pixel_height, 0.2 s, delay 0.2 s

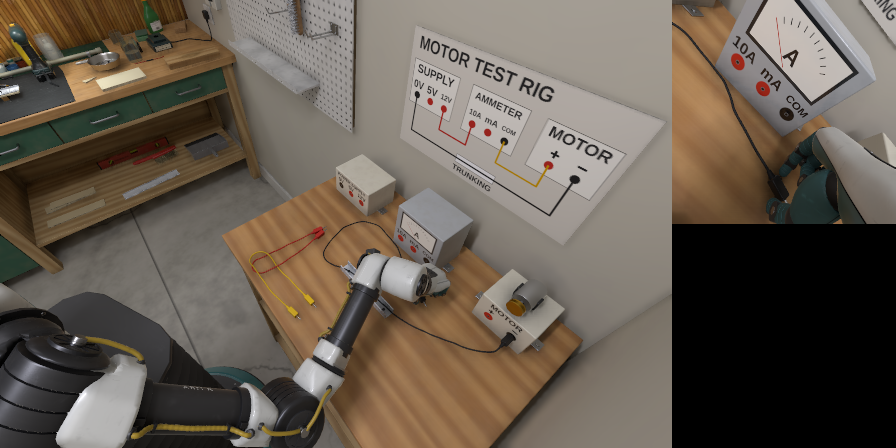R 193 751 400, 6 100 -6, 71 0 70, 16, tips 15 25 124, 15 68 125, 6 44 67, -10 41 60, -22 41 54. Base. Camera 767, -2 76 65, 100 3 0

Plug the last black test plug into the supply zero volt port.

R422288041500500500499t500499500i500500500m500498506r500500504l501498505 B500500500
